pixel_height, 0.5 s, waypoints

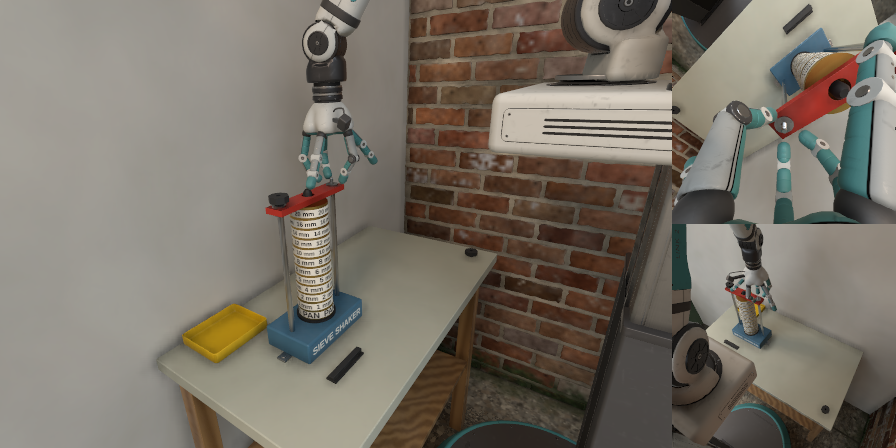R -18 197 779, 0 100 0, -81 0 59, 39, tips 0 -27 147, 111 -36 131, 16 22 146, -16 22 147, -111 -36 130. Base. Camera 543, -2 37 93, 100 4 0

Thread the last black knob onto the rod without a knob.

R350167349500484500509t500495499i502500498m502504500r498504500l499499499 B500500500
